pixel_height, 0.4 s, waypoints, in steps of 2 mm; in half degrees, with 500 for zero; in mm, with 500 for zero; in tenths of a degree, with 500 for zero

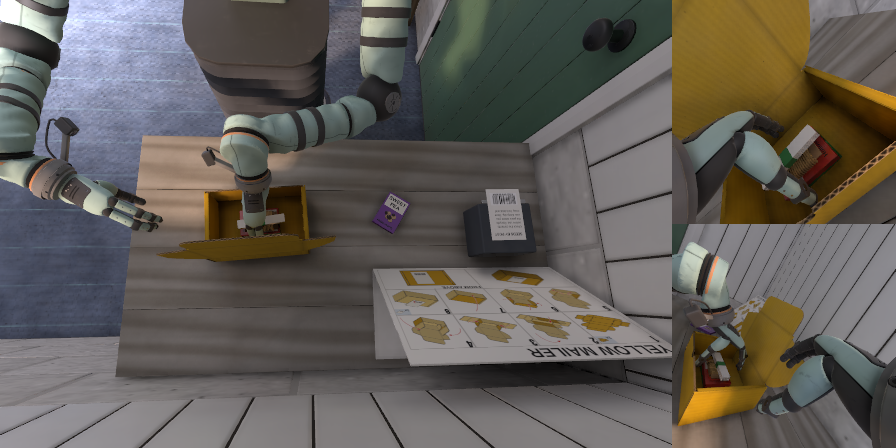R -290 577 140, 55 83 -6, 64 -48 -60, 58, tips 13 4 105, 18 75 106, 4 75 105. L -116 695 150, 0 100 0, -10 0 99, 81, tips 13 10 103, 18 -89 104, 4 -89 105. Base. Camera 1500, 7 98 20, 100 -7 0

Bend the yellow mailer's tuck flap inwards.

R141212470495500467503t500498500i500501500m500501500 L258220401t500500501i500499500m500500500
